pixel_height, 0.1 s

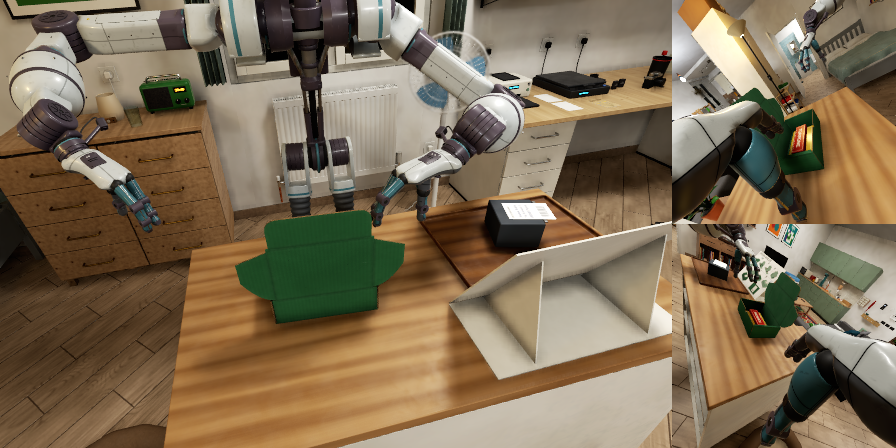R -488 452 715, 15 99 -1, 80 -13 -58, 119, tips 22 -14 152, 30 128 154, 6 130 154. L 119 482 710, -31 94 -15, 83 34 45, 119, tips 22 14 152, 30 -128 154, 5 -130 155. Base. Camera 640, -3 57 82, 100 5 0

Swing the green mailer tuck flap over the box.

R150215183505497500499t500500500i500502500m500500500 L398214158500500500500t500500500i500498500m500500500 B500500500
